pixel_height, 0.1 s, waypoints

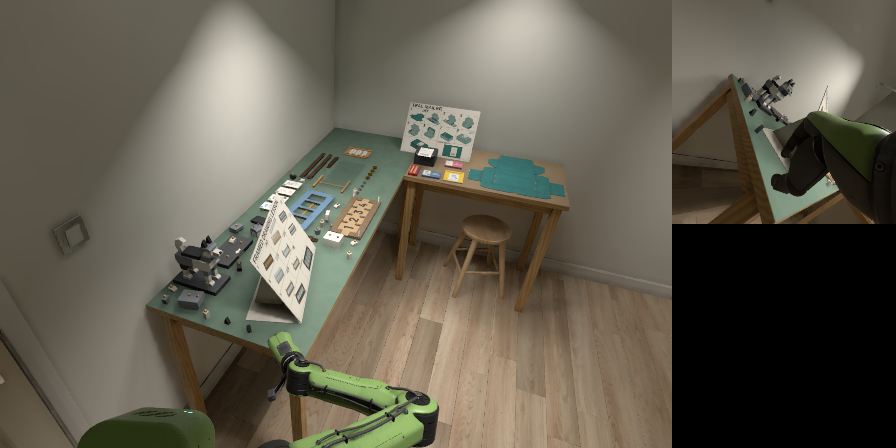R -145 996 774, -4 86 51, -51 -46 72, 16, tips 15 25 124, 15 68 125, 6 44 74, -10 40 66. Base. Camera 1072, 1 57 82, 100 -2 0

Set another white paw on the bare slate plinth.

R279351076500500500501t500500500i500500500m501500500r500500500 B531501552
